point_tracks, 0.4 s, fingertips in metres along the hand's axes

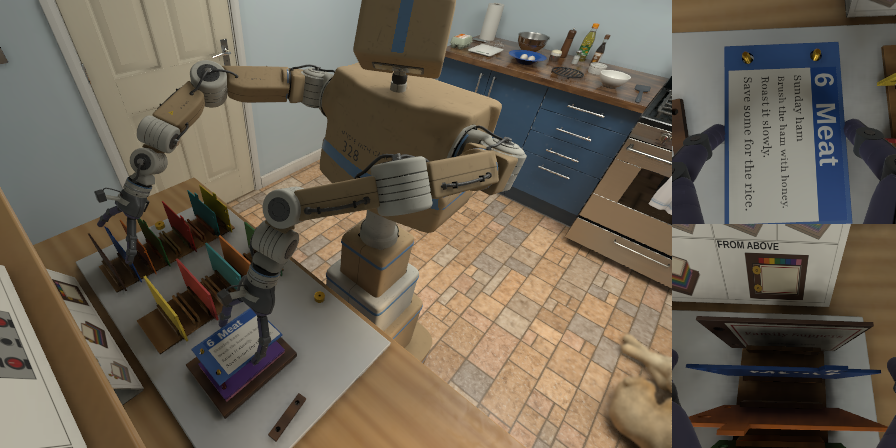R -572 49 918, -48 87 16, -71 -49 51, 126, tips 0 -92 135, 0 91 135. L -198 237 734, -37 87 32, -72 -49 50, 98, tips 0 58 146, 0 -56 147. Base. Camera 786, 4 -74 -67
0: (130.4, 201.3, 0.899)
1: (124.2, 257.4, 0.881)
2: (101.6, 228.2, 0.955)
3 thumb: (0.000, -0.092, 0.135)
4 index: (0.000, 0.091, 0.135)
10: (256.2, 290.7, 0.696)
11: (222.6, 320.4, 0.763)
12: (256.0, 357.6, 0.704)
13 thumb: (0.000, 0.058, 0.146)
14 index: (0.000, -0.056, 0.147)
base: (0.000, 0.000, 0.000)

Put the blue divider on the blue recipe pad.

0: (131.6, 204.0, 0.905)
1: (125.3, 259.8, 0.886)
2: (102.7, 230.5, 0.960)
10: (256.9, 292.2, 0.699)
11: (225.3, 323.8, 0.762)
12: (254.4, 356.2, 0.711)
13 thumb: (0.000, 0.053, 0.147)
14 index: (0.000, -0.048, 0.148)
